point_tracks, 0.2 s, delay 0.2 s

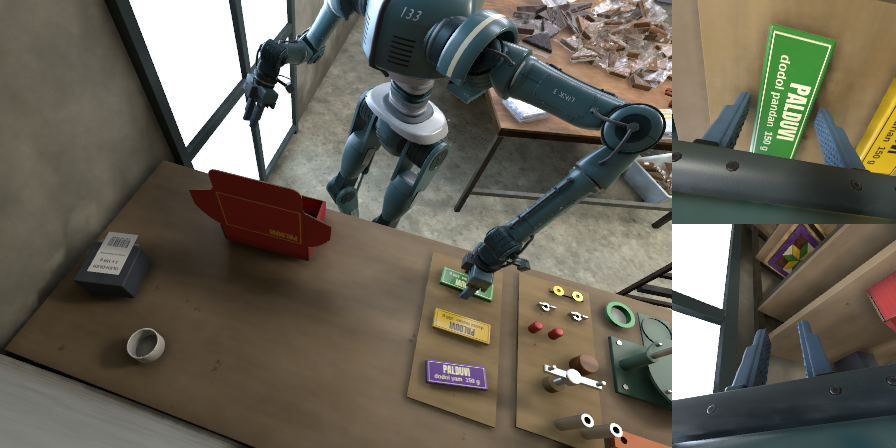R -265 -322 1096, -44 72 53, 60 68 -43, 30. L 353 158 951, -7 56 83, -37 75 -54, 67. Base. Camera 878, 6 -56 -83
0: (262.4, 82.8, 1.033)
1: (245.4, 114.6, 1.106)
2: (253.4, 123.5, 1.085)
10: (485.1, 260.8, 0.852)
11: (463.7, 296.0, 0.928)
12: (469.3, 268.6, 0.975)
base: (0.000, 0.000, 0.000)

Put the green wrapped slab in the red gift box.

0: (262.4, 82.8, 1.033)
1: (245.4, 114.6, 1.107)
2: (253.4, 123.5, 1.085)
10: (485.0, 260.5, 0.853)
11: (464.3, 292.5, 0.933)
12: (468.7, 271.1, 0.970)
